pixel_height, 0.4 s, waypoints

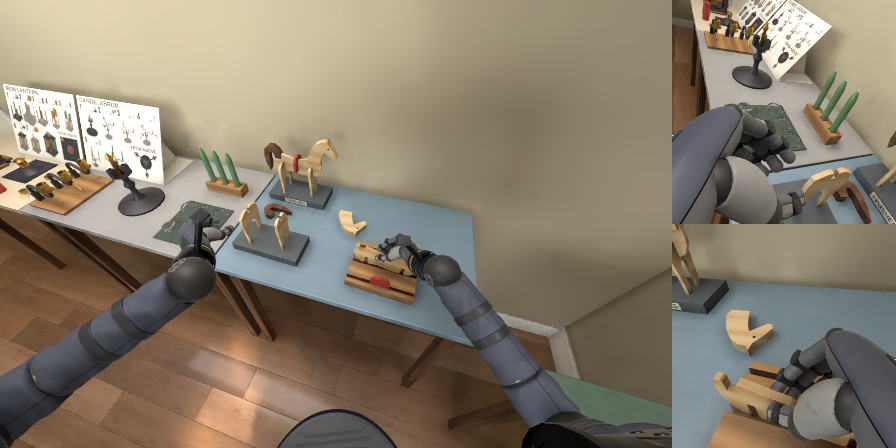R 126 599 428, -61 76 22, 33 0 94, 4, tips 14 37 125, 21 56 124, 4 56 125, -12 59 122, -28 70 109. L -278 462 413, 27 55 79, 93 5 -36, 24, tips 15 -27 124, 21 -67 125, 4 -66 125, -12 -67 122, -27 -69 110. Base. Camera 691, 0 74 67, 100 0 0

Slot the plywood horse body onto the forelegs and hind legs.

R341222186500499501496t499515495i500493498m501491496r500500500l500500500 L220225229500500500501t500500500i500500500m499499499r500499500l500500500 B500500500
